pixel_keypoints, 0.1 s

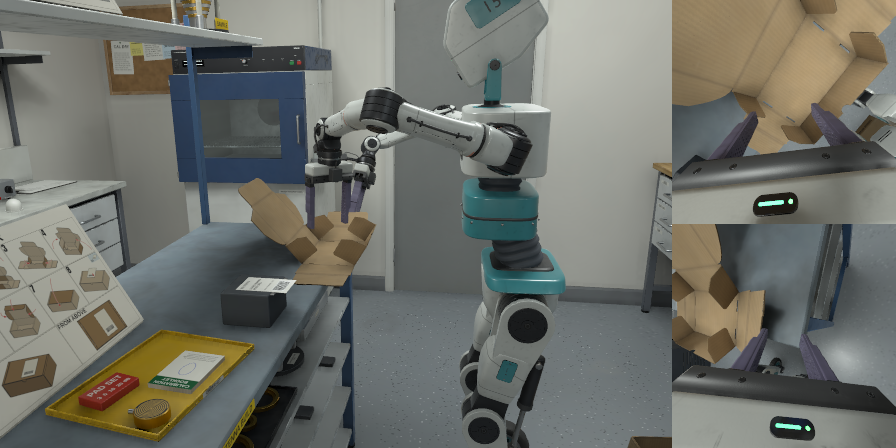R 59 -34 1917, -25 95 -21, 18 25 95, 60. L -22 -8 1559, -2 96 29, 85 -13 51, 100. Base. Camera 1400, -3 -96 -26

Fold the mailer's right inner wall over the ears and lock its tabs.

R524436500 L491434484512496468470499499 B500500500
